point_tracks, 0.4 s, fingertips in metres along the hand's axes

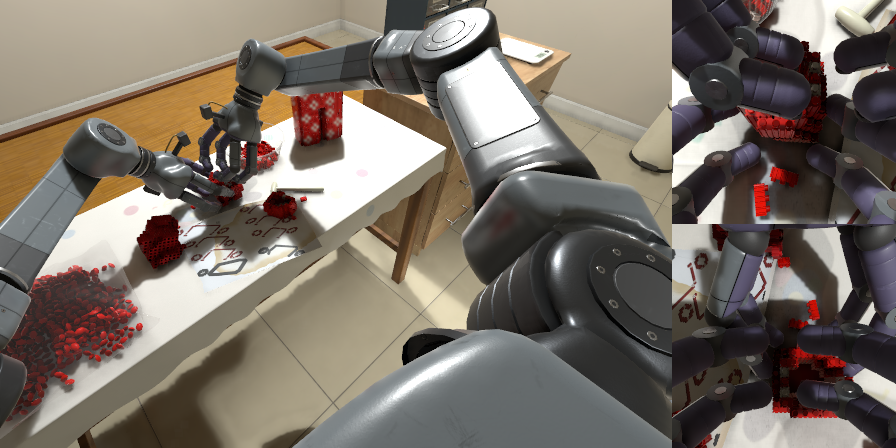R -272 -109 782, -43 84 33, -68 -54 49, 18, tips 22 -18 156, 22 18 156, -22 18 156, -22 -18 156. L -298 -80 818, 44 21 87, 69 54 -48, 59, tips 22 38 176, 22 -40 176, -22 -28 174, -22 29 174. Camera 1307, 0 -67 -75
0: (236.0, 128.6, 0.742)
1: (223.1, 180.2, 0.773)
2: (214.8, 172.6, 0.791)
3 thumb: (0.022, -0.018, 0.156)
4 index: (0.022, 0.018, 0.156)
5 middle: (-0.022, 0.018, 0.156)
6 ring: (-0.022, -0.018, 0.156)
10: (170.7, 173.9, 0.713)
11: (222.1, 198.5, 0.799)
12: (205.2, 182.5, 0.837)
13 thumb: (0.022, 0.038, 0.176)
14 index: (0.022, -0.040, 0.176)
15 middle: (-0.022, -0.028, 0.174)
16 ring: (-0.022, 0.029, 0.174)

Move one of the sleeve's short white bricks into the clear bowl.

0: (236.9, 131.9, 0.748)
1: (224.0, 183.0, 0.779)
2: (215.9, 175.4, 0.798)
3 thumb: (0.022, -0.019, 0.156)
6 ring: (-0.022, -0.019, 0.156)
10: (170.7, 174.1, 0.713)
11: (220.4, 197.1, 0.802)
12: (206.7, 184.0, 0.833)
13 thumb: (0.022, 0.031, 0.175)
14 index: (0.023, -0.028, 0.174)
15 middle: (-0.022, -0.029, 0.174)
